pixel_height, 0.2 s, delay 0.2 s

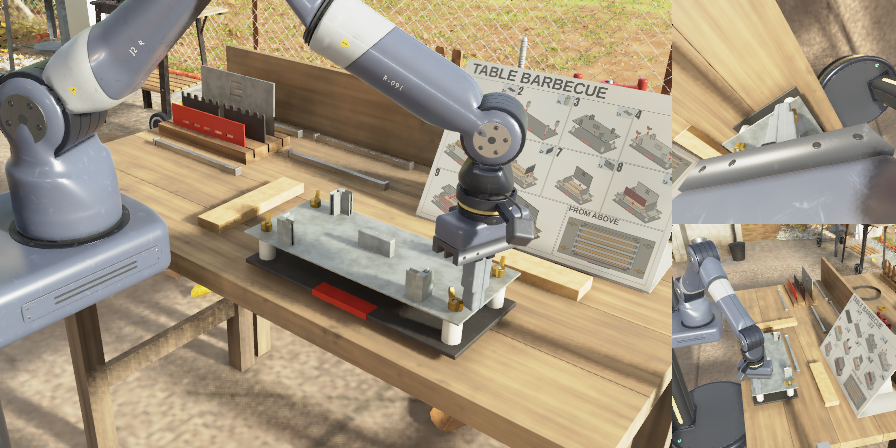R 180 487 765, -1 100 0, -84 -1 -54, 0. Base. Camera 582, 1 45 89, 100 -2 0

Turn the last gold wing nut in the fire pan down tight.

R437293094500500500500 B500500500
